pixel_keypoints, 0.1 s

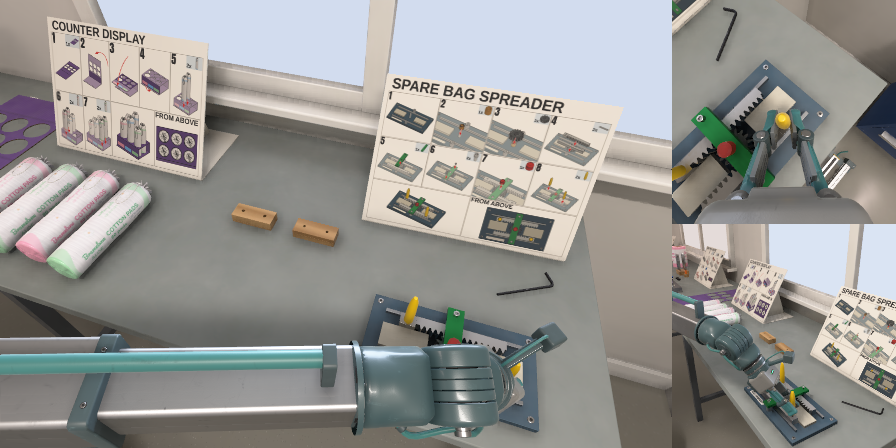R 247 223 549, 56 29 78, 46 68 -58, 14. Base. Camera 617, 2 -66 -75

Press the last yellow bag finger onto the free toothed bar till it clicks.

R644734512659717506671742514
